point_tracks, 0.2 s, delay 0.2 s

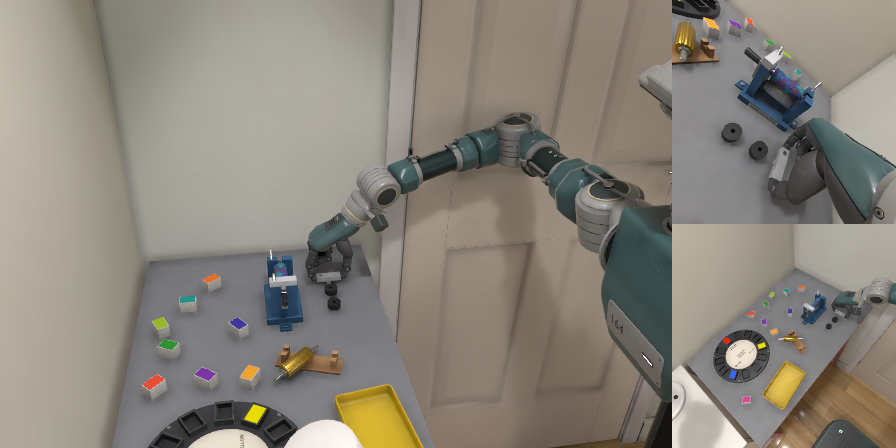R -17 107 1260, -1 86 51, -99 7 -14, 30, tips 15 15 124, 14 76 125, 7 45 63, -10 43 56, -22 42 51. Base. Camera 1610, 1 -86 -50
0: (326.7, 225.0, 1.199)
1: (338.5, 272.7, 1.264)
2: (315.0, 274.7, 1.257)
3: (0.015, 0.015, 0.124)
4: (0.014, 0.076, 0.125)
5: (0.007, 0.045, 0.063)
6: (-0.010, 0.043, 0.056)
7: (-0.022, 0.042, 0.051)
base: (0.000, 0.000, 0.000)

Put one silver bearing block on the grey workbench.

0: (326.9, 225.3, 1.200)
1: (339.9, 272.7, 1.265)
2: (314.0, 275.0, 1.258)
3: (0.015, 0.011, 0.124)
4: (0.014, 0.080, 0.125)
5: (0.007, 0.044, 0.063)
6: (-0.011, 0.043, 0.055)
